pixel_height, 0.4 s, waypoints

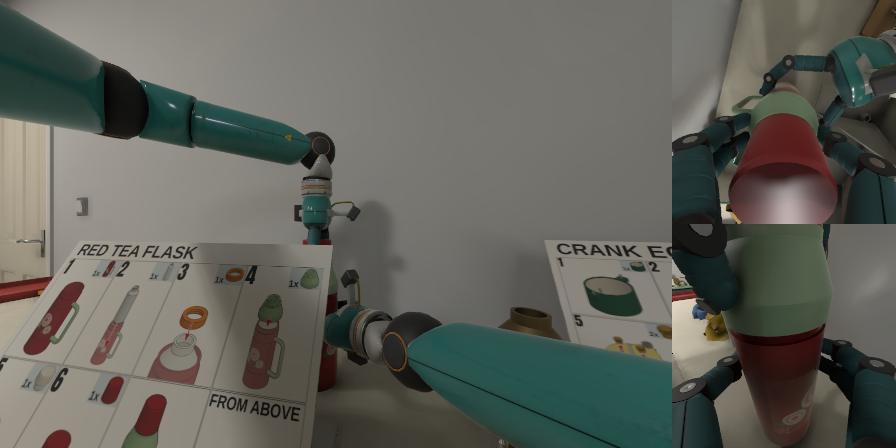R -32 176 432, -50 20 84, 86 -1 51, 70, tips 0 -47 145, 12 40 146, -12 40 146. L -36 96 432, 0 100 -1, -4 -1 -100, 68, tips 0 43 145, 12 -43 146, -12 -42 146. Base. Head 41 0. Camera 293, 0 0 100, 100 0 0

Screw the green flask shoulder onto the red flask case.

R318316115500500500485t500532495i500475494m500475495 L316275193500578500486t500492500i500506500m500506500 B500500500 E500500
